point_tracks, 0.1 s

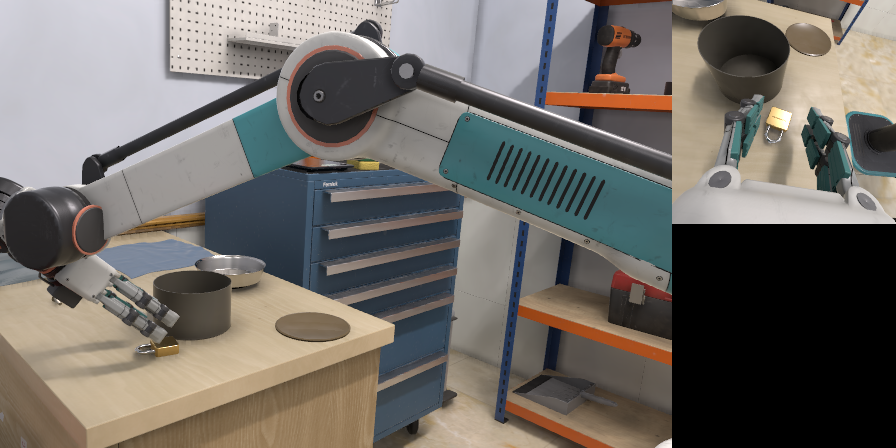R -279 136 867, 53 58 61, 64 20 -75, 63. Camera 390, 6 -98 -20
0: (84.0, 271.3, 0.793)
1: (137.5, 305.7, 0.898)
2: (159.5, 323.2, 0.836)

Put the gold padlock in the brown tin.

0: (87.3, 275.8, 0.798)
1: (139.9, 309.6, 0.903)
2: (162.1, 327.3, 0.841)
